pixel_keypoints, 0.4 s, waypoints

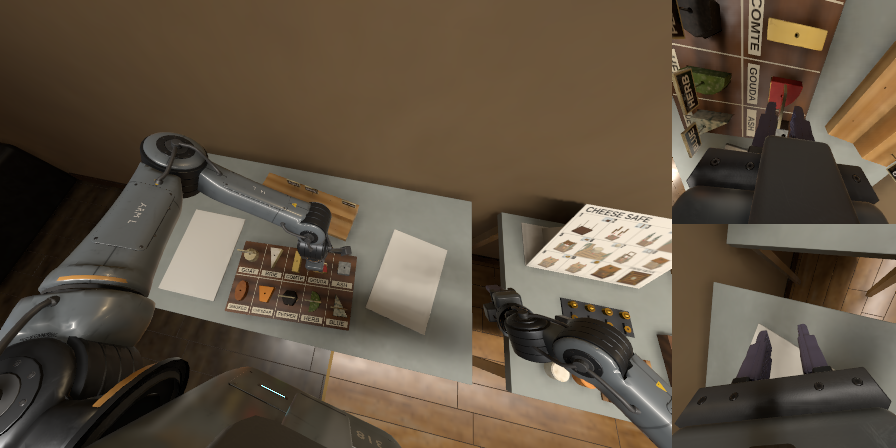R 439 201 619, 34 -6 94, 21 98 -2, 36. L -57 127 764, 0 36 93, 15 -92 36, 22. Base. Head 22 69. Camera 864, 0 -36 -93

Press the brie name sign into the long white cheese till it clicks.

R674635500 L475493504480504504477521504 B500500500
